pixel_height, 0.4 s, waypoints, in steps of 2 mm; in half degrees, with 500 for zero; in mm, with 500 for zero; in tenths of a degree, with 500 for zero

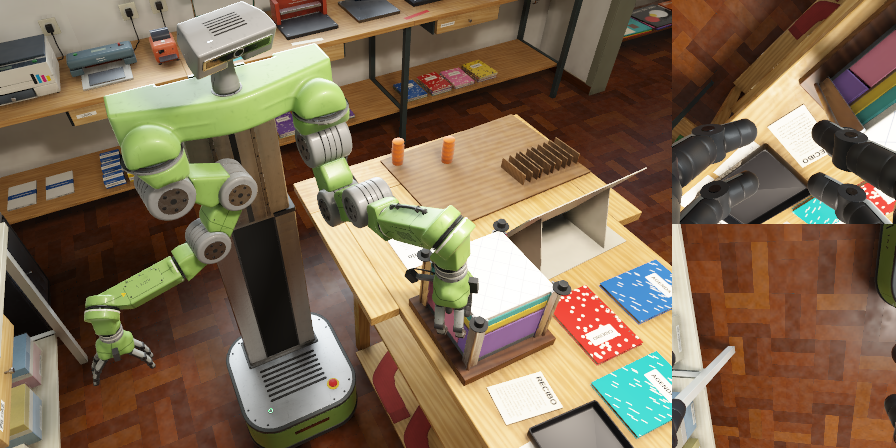R -668 1265 736, -11 99 -8, 91 14 40, 126, tips 18 -74 147, 18 74 147, -18 74 147, -18 -74 147. L 197 891 608, 15 99 -4, 36 -2 93, 32, tips 19 24 147, 18 -24 146, -18 -24 146, -18 24 146. Base. Camera 2070, -4 70 71, 100 6 0

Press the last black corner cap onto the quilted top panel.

R123367403500500500500t500500500i500500500m500500500r500500500 L453318590500500501499t500500500i500500500m500500500r500499500 B500500500
